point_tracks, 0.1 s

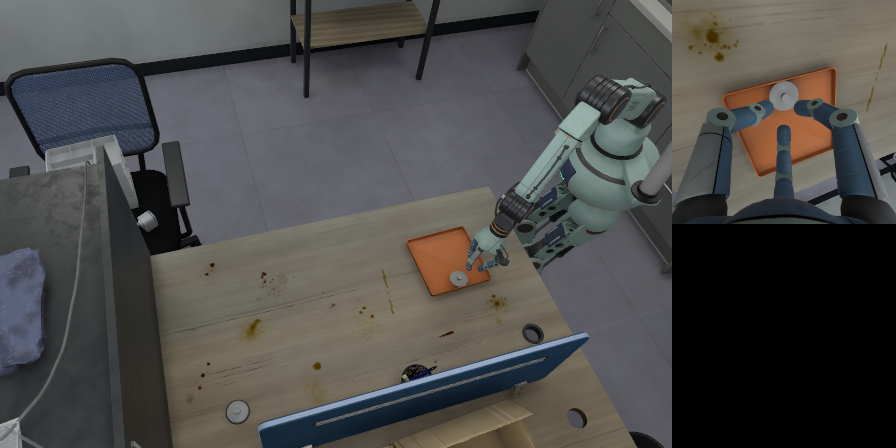R 428 124 1661, -30 69 66, -90 -43 4, 29, tips 0 -22 147, 19 11 147, -19 11 146. Base. Camera 2262, 6 -57 -82
0: (492.3, 236.9, 1.582)
1: (480.4, 266.5, 1.660)
2: (466.1, 259.7, 1.662)
3: (0.000, -0.022, 0.147)
4: (0.019, 0.011, 0.147)
5: (-0.019, 0.011, 0.146)
base: (0.000, 0.000, 0.000)

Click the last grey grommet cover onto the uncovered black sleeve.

0: (491.0, 235.9, 1.584)
1: (478.9, 265.2, 1.663)
2: (464.7, 258.6, 1.664)
5: (-0.019, 0.011, 0.147)
